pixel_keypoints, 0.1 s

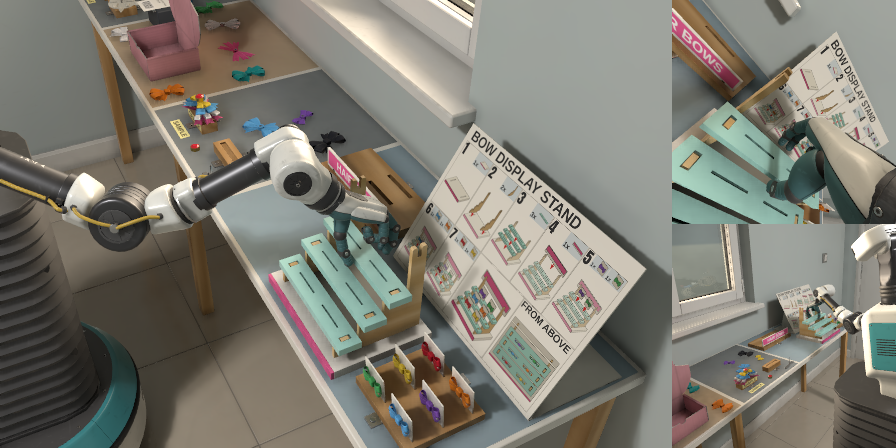R 53 48 1268, 15 87 48, 89 -32 31, 54, tips 15 11 125, 24 81 126, 6 80 125, -10 41 62, -22 40 56. Base. Camera 1735, 0 -77 -64

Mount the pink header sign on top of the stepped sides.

R520446499511549499547528498t500501500i500500500m500500500r500500501l500500502 B500500500
